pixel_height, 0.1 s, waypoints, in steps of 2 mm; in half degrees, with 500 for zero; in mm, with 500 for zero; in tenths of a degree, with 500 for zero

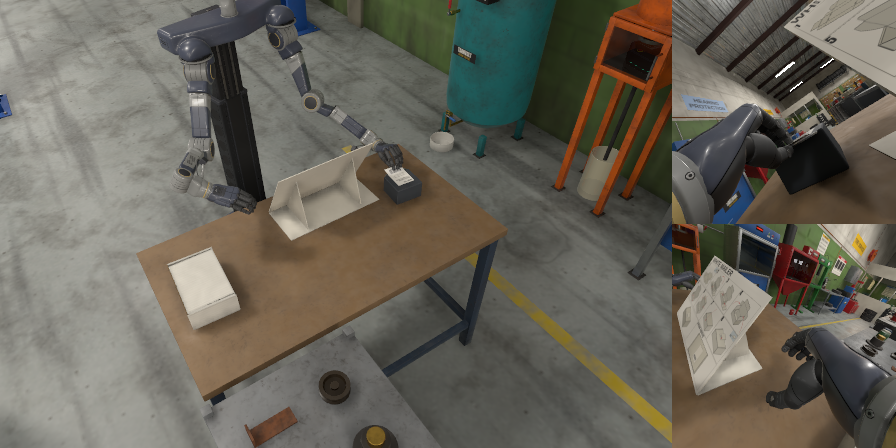R -378 1194 1352, 41 88 24, 89 -32 -33, 70, tips 15 5 124, 21 89 125, 4 89 125, -12 90 122, -27 90 109. L 195 1303 1681, 40 50 -77, -23 87 44, 0, tips 15 -40 124, 21 -53 126, 3 -53 126, -13 -51 123, -28 -50 110. Base. Camera 2186, -3 69 72, 100 4 0

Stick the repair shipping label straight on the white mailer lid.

R243203496500500500501t500500500i500500500m500500500r500500500l500501500 L393166444500500501500t502490496i500505498m500504499r501504498l500500500 B500500500
